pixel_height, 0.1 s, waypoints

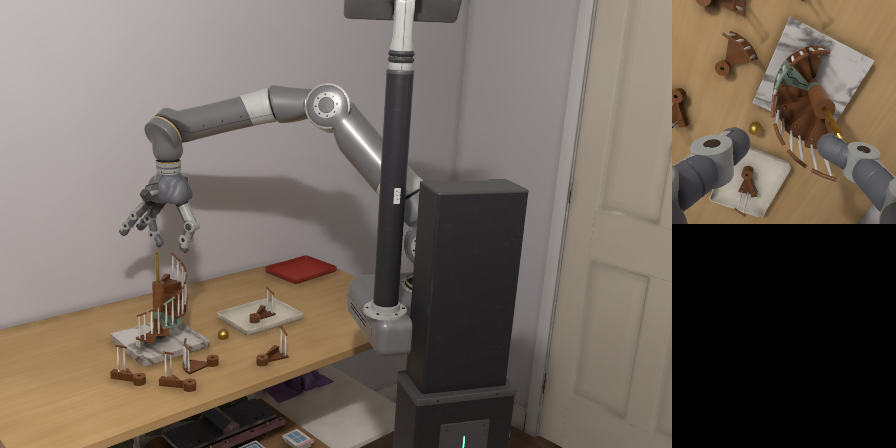R -389 571 1715, 1 100 0, -89 0 45, 52, tips 0 -39 176, 30 124 157, 0 37 178, -30 123 159. Base. Camera 873, 1 29 96, 100 -4 0

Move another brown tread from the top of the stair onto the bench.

R156236298500495501500t500500500i500500500m500500500r500502499 B500500500
